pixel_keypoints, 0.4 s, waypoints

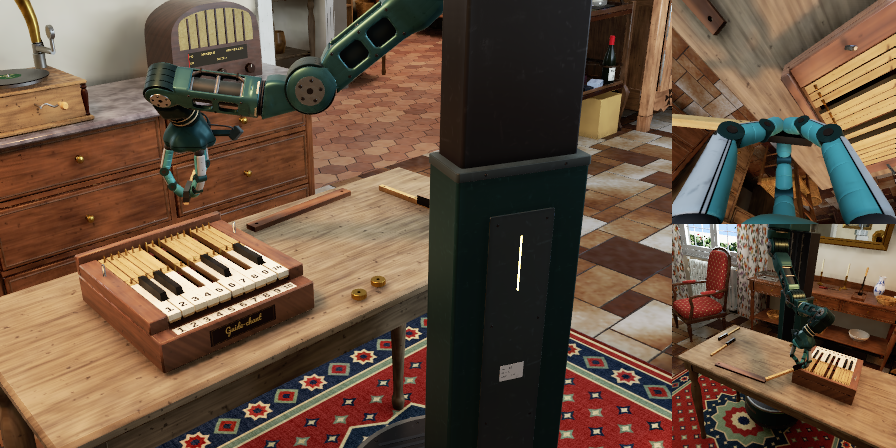R -290 -70 1500, -4 90 44, -40 39 -83, 8, tips 0 -9 150, 6 3 151, -18 10 152. Base. Camera 680, -3 -92 -40

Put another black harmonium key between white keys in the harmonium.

R360369483368450484364456488t500502499i493496496m509495496 B500500500
